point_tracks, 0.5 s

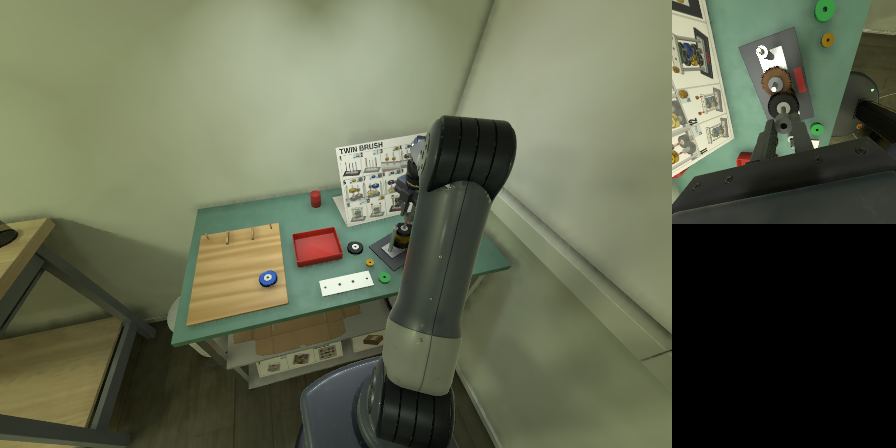R 227 -29 797, 0 70 72, 58 58 -57, 23. Base. Head -16 46. Camera 1543, 0 -69 -72
0: (415.7, 183.1, 0.711)
1: (401.9, 210.2, 0.809)
2: (412.0, 217.8, 0.784)
base: (0.000, 0.000, 0.000)
head: (-0.279, 0.802)

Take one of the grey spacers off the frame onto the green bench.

0: (439.3, 188.4, 0.652)
1: (422.5, 217.7, 0.747)
2: (431.9, 224.7, 0.727)
head: (-0.282, 0.801)
